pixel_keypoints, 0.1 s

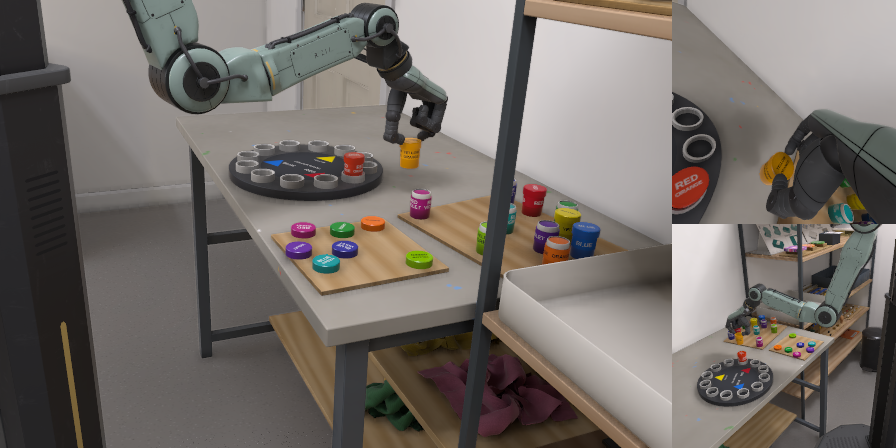R 150 -159 1323, -3 92 38, 84 -18 51, 22, tips 22 27 130, 23 82 131, 8 54 76, -13 52 67. Base. Camera 1273, 3 -92 -39

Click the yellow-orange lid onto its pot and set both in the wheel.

R565280533556369535567368530t501519492i503482492m500499501r500500500 B500500500
